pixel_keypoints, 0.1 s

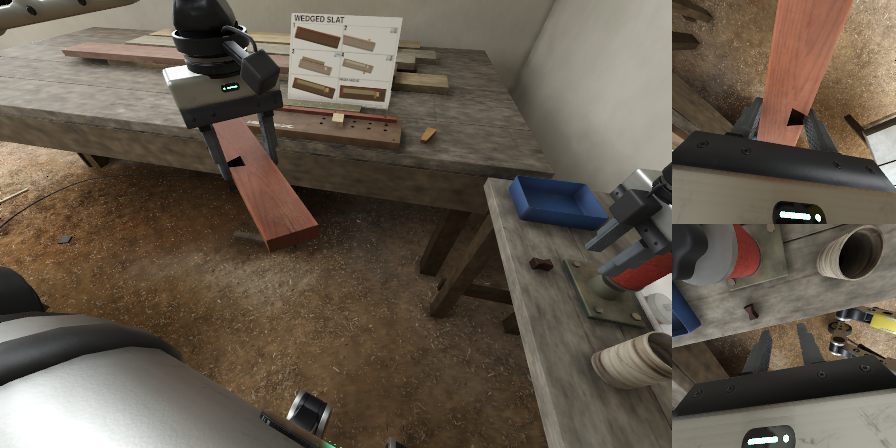R 409 49 385, -1 67 74, -23 72 -66, 36. L -123 -88 359, 0 67 74, -86 37 -34, 57. Base. Head 24 48. Camera 1244, 0 -67 -74

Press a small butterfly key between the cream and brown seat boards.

R802460664733518624747556636 L384263498389417503435396494 B500500500
